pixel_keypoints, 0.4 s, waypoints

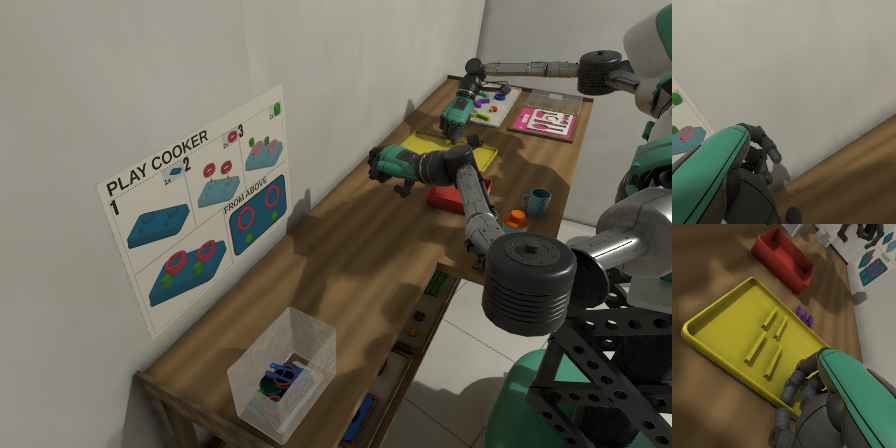R 362 -246 1422, -7 79 61, -52 50 -69, 0, tips 18 34 106, 20 53 107, 7 45 62, -11 43 56, -22 42 51. L 105 -97 1010, -28 43 86, 71 70 -12, 34, tips 16 -13 112, 15 -81 114, 6 -43 74, -10 -40 66, -21 -39 60. Base. Camera 650, 0 -80 -60

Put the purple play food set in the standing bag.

R626311490620362499614372482t497477507i495528504m500499510r500498507l500499506 L597379574575424575561402565t500494495i500504497m500500499r500500499l500500499 B500500500
